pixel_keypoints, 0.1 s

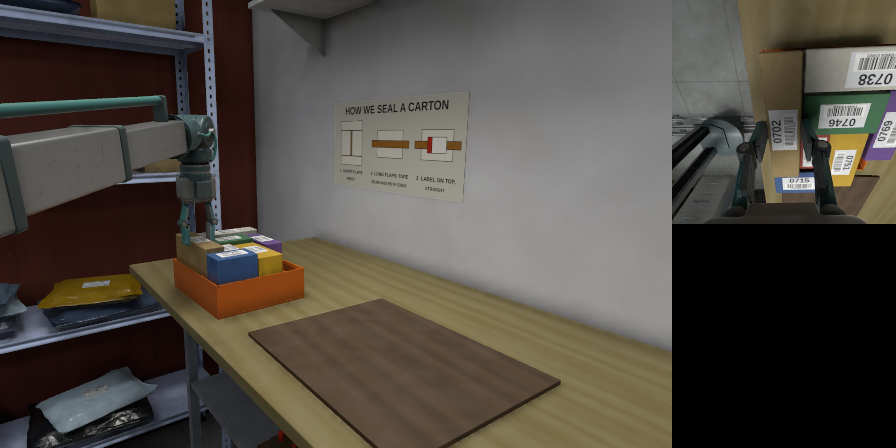R -303 29 981, -1 98 19, 78 -11 61, 42. Base. Camera 1203, 1 -98 -19

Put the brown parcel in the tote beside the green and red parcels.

R360435498350519501374514497
